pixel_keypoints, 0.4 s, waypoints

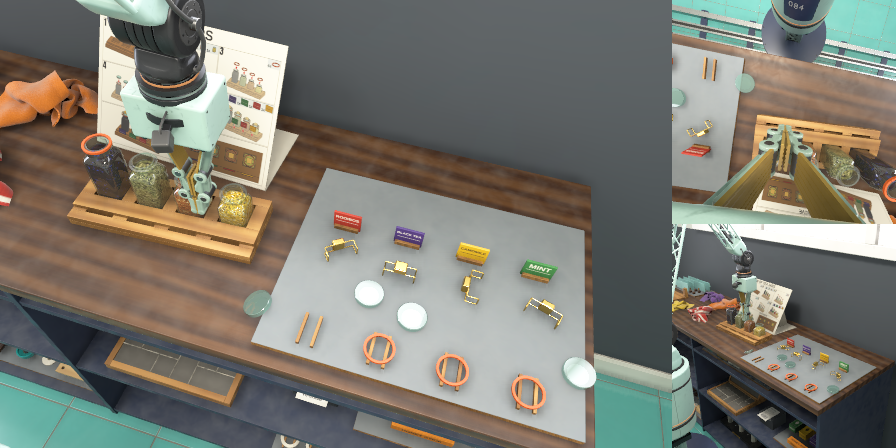R -232 -42 879, -6 61 79, -97 -22 10, 0. Base. Camera 1656, 4 -62 -78

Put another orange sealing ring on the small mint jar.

R430467473441539474429535475 B500500500
